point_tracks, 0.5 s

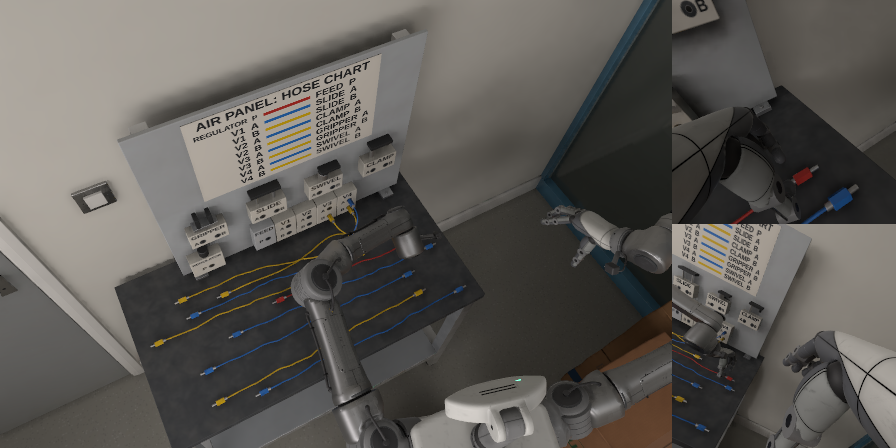R 549 43 1380, -29 37 88, -42 -88 24, 104, tips 9 -10 133, 25 112 135, 6 113 135, -11 113 131. L 238 39 1796, 29 39 87, 33 82 -48, 13, tips 16 -30 123, 18 -71 124, 7 -47 80, -11 -44 71. Base. Camera 1598, 2 -50 -87
0: (593.8, 222.2, 1.274)
1: (572.8, 263.3, 1.366)
2: (546.8, 218.5, 1.395)
3: (0.009, -0.010, 0.133)
4: (0.025, 0.112, 0.135)
5: (0.006, 0.113, 0.135)
6: (-0.011, 0.113, 0.131)
10: (403.0, 220.3, 1.691)
11: (412.0, 239.6, 1.788)
12: (408.0, 231.1, 1.804)
13: (0.016, -0.030, 0.123)
14: (0.018, -0.071, 0.124)
15: (0.007, -0.047, 0.080)
16: (-0.011, -0.044, 0.071)
base: (0.000, 0.000, 0.000)

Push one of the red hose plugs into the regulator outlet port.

0: (593.7, 222.2, 1.274)
1: (572.7, 263.3, 1.366)
2: (546.8, 218.5, 1.395)
5: (0.007, 0.113, 0.135)
10: (405.2, 222.0, 1.706)
11: (413.9, 241.2, 1.802)
12: (410.0, 232.7, 1.818)
13: (0.017, -0.030, 0.123)
14: (0.017, -0.072, 0.124)
